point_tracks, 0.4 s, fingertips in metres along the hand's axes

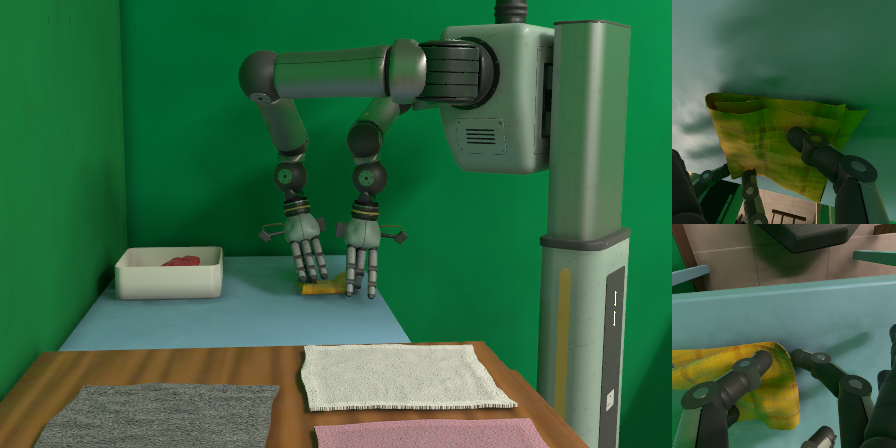R 41 131 1818, -13 98 13, 9 14 -99, 16, tips 0 -20 144, 23 93 137, 0 13 146, -23 92 137. L -53 123 1871, 20 98 -2, -8 4 100, 95, tips 0 12 143, 23 -104 128, 0 -101 130, -23 -100 132. Base. Camera 425, 0 -99 -15
0: (361.6, 229.3, 1.802)
1: (353.1, 282.5, 1.835)
2: (354.9, 286.0, 1.800)
3 thumb: (0.000, -0.020, 0.144)
4 index: (0.023, 0.093, 0.137)
5 middle: (0.000, 0.013, 0.146)
6 ring: (-0.023, 0.092, 0.137)
10: (299.8, 225.7, 1.873)
11: (309.7, 278.2, 1.928)
12: (312.2, 279.7, 1.814)
13 thumb: (0.000, 0.012, 0.143)
14 index: (0.023, -0.104, 0.128)
15 middle: (0.000, -0.101, 0.130)
16 ring: (-0.023, -0.100, 0.132)
base: (0.000, 0.000, 0.000)

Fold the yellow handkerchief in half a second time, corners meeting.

0: (361.7, 227.6, 1.801)
1: (352.6, 279.7, 1.845)
2: (355.5, 285.4, 1.789)
3 thumb: (0.000, -0.028, 0.145)
4 index: (0.023, 0.103, 0.129)
5 middle: (0.000, 0.027, 0.146)
6 ring: (-0.023, 0.102, 0.130)
10: (299.8, 226.2, 1.873)
11: (309.6, 278.7, 1.929)
12: (312.2, 280.2, 1.813)
13 thumb: (0.000, 0.014, 0.144)
14 index: (0.023, -0.103, 0.128)
15 middle: (0.000, -0.105, 0.127)
16 ring: (-0.023, -0.103, 0.129)
